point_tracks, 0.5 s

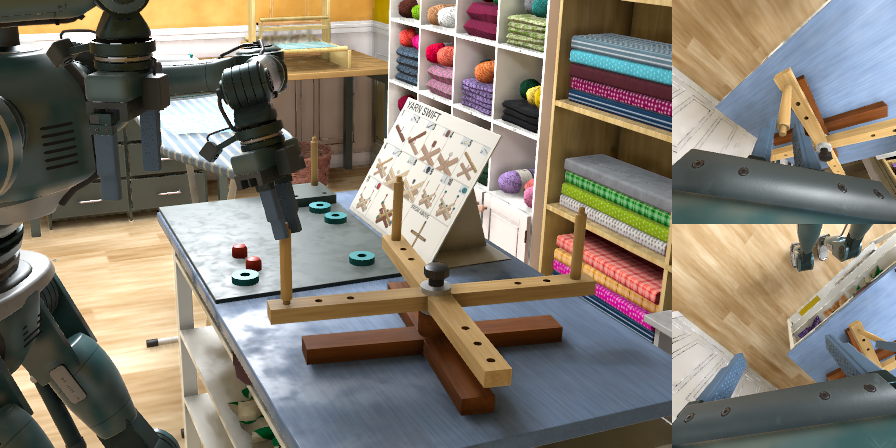R -232 -57 1005, 0 95 33, 17 -32 93, 110. L -71 5 1269, 26 95 16, 50 -27 82, 24. Base. Camera 634, 0 -95 -33
0: (123.7, 67.3, 0.966)
1: (108.7, 189.2, 0.944)
2: (152.4, 158.4, 1.065)
10: (263.1, 146.2, 1.250)
11: (294.0, 222.5, 1.287)
12: (277.3, 231.0, 1.251)
base: (0.000, 0.000, 0.000)

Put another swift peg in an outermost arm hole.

10: (270.7, 119.5, 1.230)
11: (291.7, 198.7, 1.277)
12: (274.8, 206.6, 1.241)
